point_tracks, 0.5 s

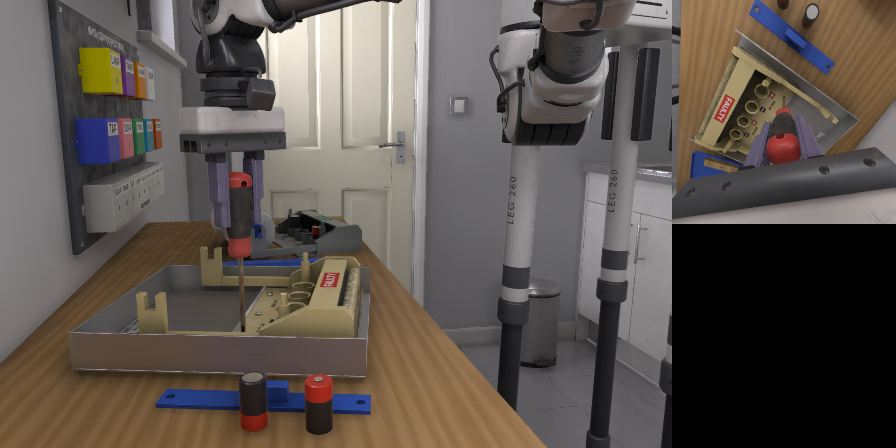R -113 -11 638, 1 98 19, -73 14 -67, 31. Base. Camera 278, -1 -98 -19
0: (232.2, 107.1, 0.615)
1: (255.0, 210.6, 0.655)
2: (217.6, 216.2, 0.621)
base: (0.000, 0.000, 0.000)

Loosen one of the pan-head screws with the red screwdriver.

0: (231.5, 97.9, 0.613)
1: (253.3, 203.3, 0.646)
2: (219.0, 206.3, 0.627)
